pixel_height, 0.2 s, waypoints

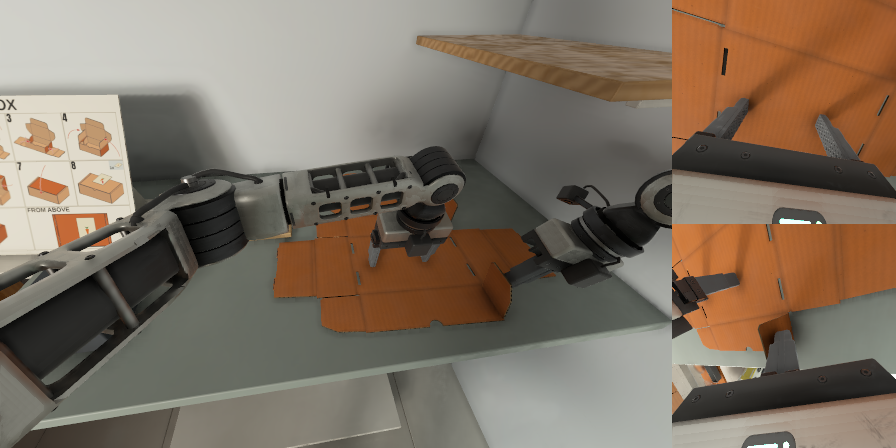R 279 341 264, -41 90 17, 91 40 10, 0. L 123 376 349, -3 98 22, 99 0 13, 95. Base. Head 6 40. Camera 392, 0 64 77, 100 0 0

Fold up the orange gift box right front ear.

R489284044500500500500 L397260005499500500501 B500500500
